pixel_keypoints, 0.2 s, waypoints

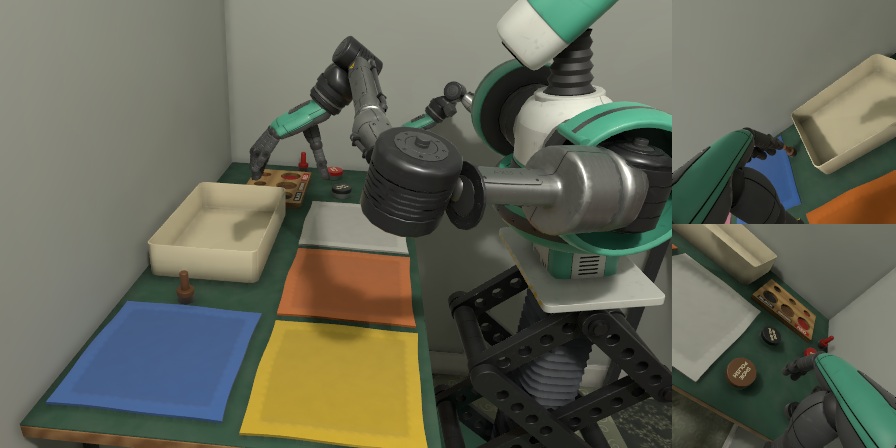R 204 -178 1426, -4 90 44, -99 -8 8, 94, tips 15 -7 124, 23 101 126, 6 103 125, -10 40 66, -21 39 60. L -78 -93 900, -4 90 44, 100 5 0, 96, tips 15 12 123, 21 -106 124, 4 -106 125, -13 -107 122, -28 -104 102. Base. Camera 557, 4 -90 -44

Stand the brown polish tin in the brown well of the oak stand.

R568350490583415490546410490t500502500i501498500m500500500r500500500l500500500 L456319500 B500500500
